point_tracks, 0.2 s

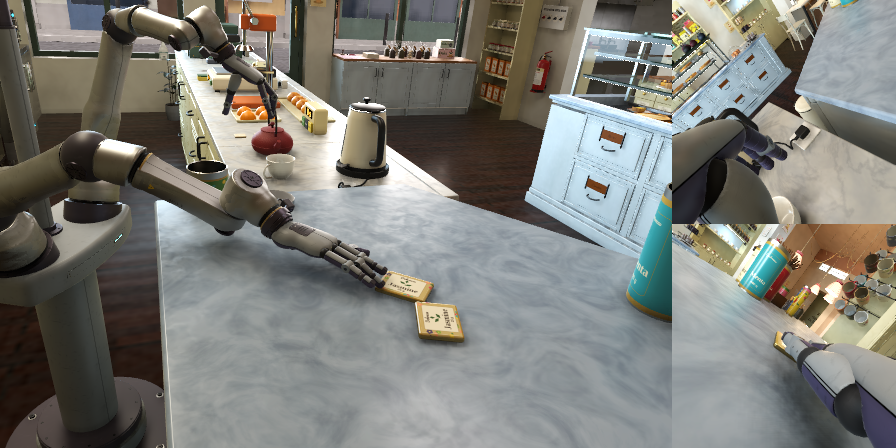R -4 123 931, 29 93 23, 82 -12 -56, 28, tips 61 114 82, 33 157 108, 5 161 120, -22 160 106. L -243 -313 1379, -6 90 43, -100 -5 -5, 106, tips 17 12 136, 28 -115 137, 5 -116 138, -18 -116 134. Camera 1473, 6 -90 -43
0: (313.4, 229.5, 0.904)
1: (322.4, 289.1, 0.945)
2: (343.2, 287.9, 0.918)
3: (0.061, 0.114, 0.082)
4: (0.033, 0.157, 0.108)
5: (0.005, 0.161, 0.120)
6: (-0.022, 0.160, 0.106)
10: (247.4, 66.1, 1.327)
11: (225.1, 109.4, 1.376)
12: (270.5, 112.1, 1.383)
13: (0.017, 0.012, 0.136)
14: (0.028, -0.115, 0.137)
15: (0.005, -0.116, 0.138)
16: (-0.018, -0.116, 0.134)

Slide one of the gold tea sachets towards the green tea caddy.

0: (300.9, 229.8, 0.900)
1: (311.7, 288.6, 0.941)
2: (326.1, 288.2, 0.925)
3: (0.061, 0.115, 0.082)
5: (0.005, 0.150, 0.128)
6: (-0.022, 0.161, 0.106)
10: (247.3, 66.1, 1.327)
11: (225.0, 109.4, 1.376)
12: (270.4, 112.0, 1.383)
13: (0.017, 0.011, 0.136)
14: (0.028, -0.114, 0.137)
